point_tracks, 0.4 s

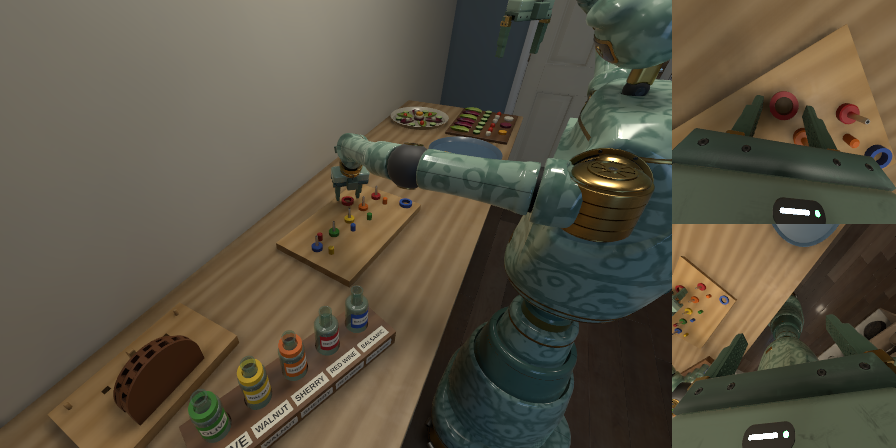R 500 -477 915, 2 79 61, 93 -23 27, 110. L 38 -95 1101, -4 56 82, 98 -13 14, 56. Base. Camera 653, -2 -79 -61
0: (531.5, -3.1, 0.842)
1: (497.8, 51.7, 0.897)
2: (534.9, 47.4, 0.932)
10: (349.5, 169.0, 1.002)
11: (357.7, 192.9, 1.107)
12: (335.4, 195.7, 1.096)
base: (0.000, 0.000, 0.000)

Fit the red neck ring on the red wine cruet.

0: (531.6, -3.1, 0.842)
1: (497.8, 51.7, 0.897)
2: (535.0, 47.4, 0.932)
10: (349.7, 173.8, 1.012)
11: (357.7, 197.1, 1.116)
12: (335.6, 199.8, 1.105)
